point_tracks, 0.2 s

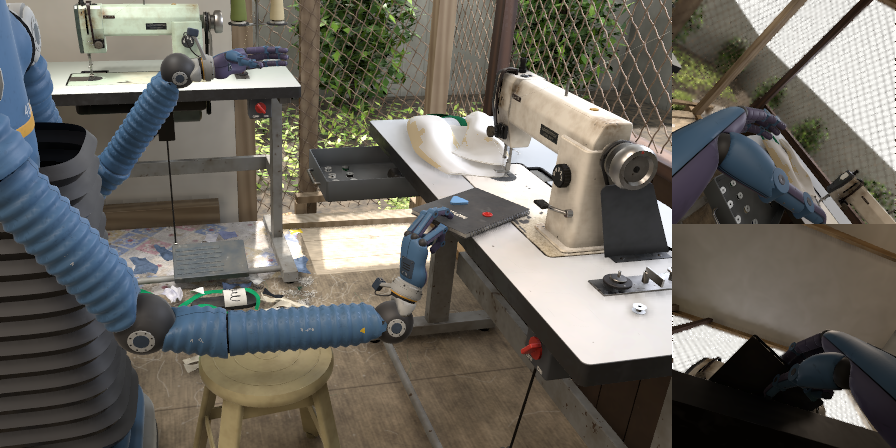R 226 -6 1375, 72 -60 36, -29 -72 -63, 12, tips 15 28 145, 23 55 141, 7 55 141, -9 32 65. L -161 -411 1681, 93 12 -35, -36 42 -83, 116, tips 15 27 139, 23 -111 142, 6 -111 142, -11 -111 137. Camera 1345, 3 -90 -43
0: (405.7, 256.0, 1.333)
1: (447.1, 225.6, 1.385)
2: (444.2, 214.2, 1.365)
3: (0.015, 0.028, 0.145)
4: (0.023, 0.055, 0.141)
5: (0.007, 0.055, 0.141)
6: (-0.009, 0.032, 0.065)
10: (228.4, 56.7, 1.722)
11: (257.9, 64.5, 1.624)
12: (282.1, 52.8, 1.738)
13: (0.015, 0.027, 0.139)
14: (0.023, -0.111, 0.142)
15: (0.006, -0.111, 0.142)
16: (-0.011, -0.111, 0.137)

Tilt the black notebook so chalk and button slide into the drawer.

0: (405.1, 255.1, 1.332)
1: (446.0, 222.4, 1.381)
2: (444.1, 215.3, 1.368)
3: (0.016, 0.050, 0.143)
4: (0.021, 0.044, 0.138)
5: (0.006, 0.046, 0.137)
6: (-0.009, 0.033, 0.062)
10: (228.3, 56.7, 1.723)
11: (257.9, 64.5, 1.625)
12: (282.0, 52.8, 1.738)
